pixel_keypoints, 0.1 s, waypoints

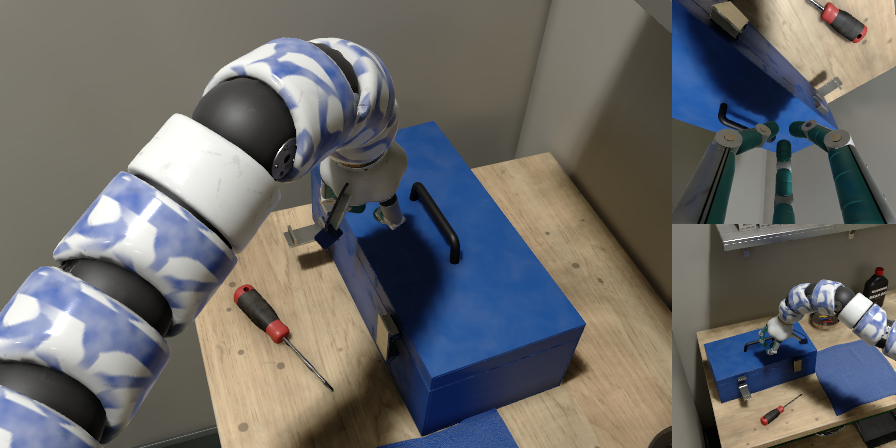R 42 -26 862, 13 35 93, -59 -73 35, 15, tips 0 -16 147, 13 8 147, -13 8 147. Camera 841, 0 -68 -73

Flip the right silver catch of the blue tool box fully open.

R509480490552554479534532483t500500500i500500501m500500501
